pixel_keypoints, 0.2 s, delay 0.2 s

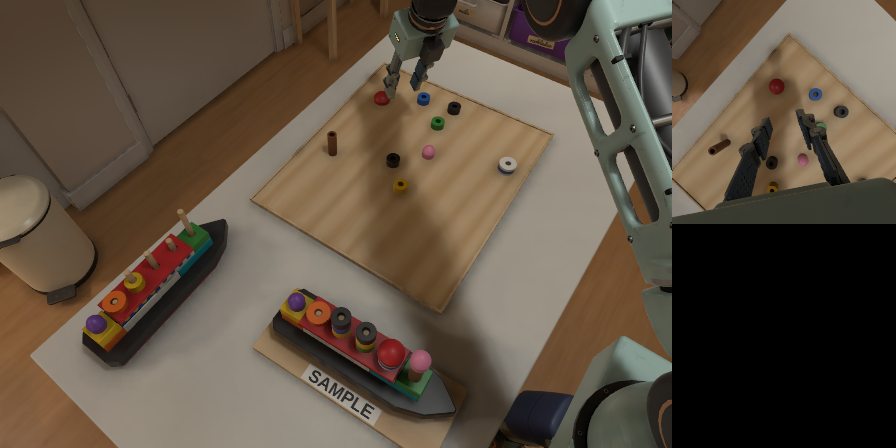R 135 -278 964, -8 32 94, 93 -33 19, 44. Base. Camera 767, -2 -55 -83

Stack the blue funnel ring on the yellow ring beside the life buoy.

R605224557575286554604276549
